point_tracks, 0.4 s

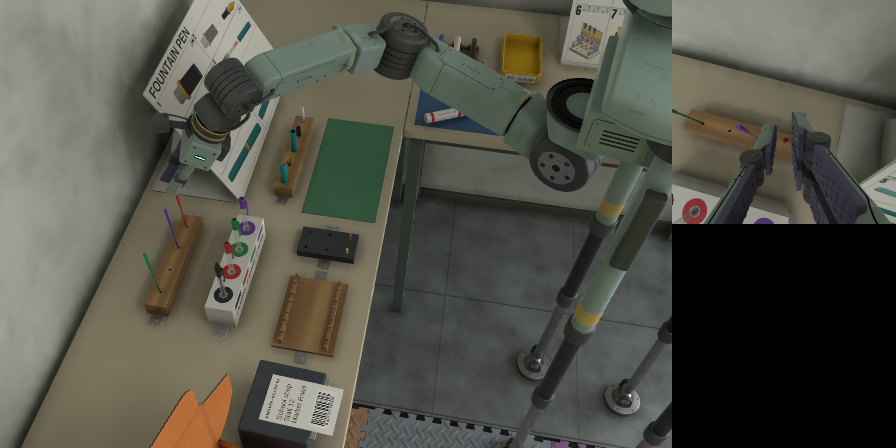R -285 -74 1241, -52 55 66, -6 -79 61, 14. Camera 1865, 0 -63 -78
0: (200.3, 138.2, 1.162)
1: (172.7, 188.1, 1.231)
2: (174.1, 173.5, 1.251)

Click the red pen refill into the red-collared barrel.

0: (200.2, 141.6, 1.171)
1: (172.6, 190.8, 1.240)
2: (174.0, 176.3, 1.260)
